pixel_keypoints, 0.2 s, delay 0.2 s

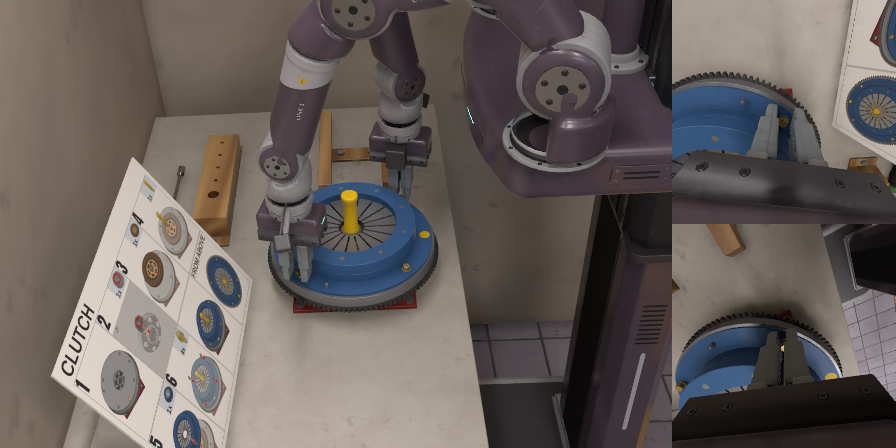R 111 -57 1492, 6 75 65, 97 12 -23, 9. L -60 71 1360, 5 76 65, -97 -13 23, 18. Base. Camera 1023, -6 -76 -65

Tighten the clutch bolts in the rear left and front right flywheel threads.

R563367503557452502569454503 L454479501 B500500500
